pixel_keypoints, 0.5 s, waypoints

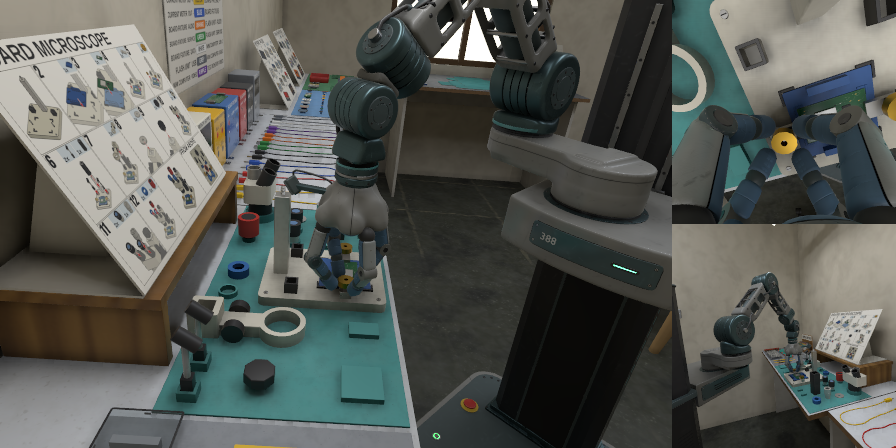R 16 82 719, -7 90 44, 90 -13 42, 31, tips 0 -25 157, 25 0 157, 0 25 157, -25 0 158. Base. Camera 1215, 7 -90 -43

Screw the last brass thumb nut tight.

R516473500501578511517577490t500515496i481500492m500480493r519500492 B500500500
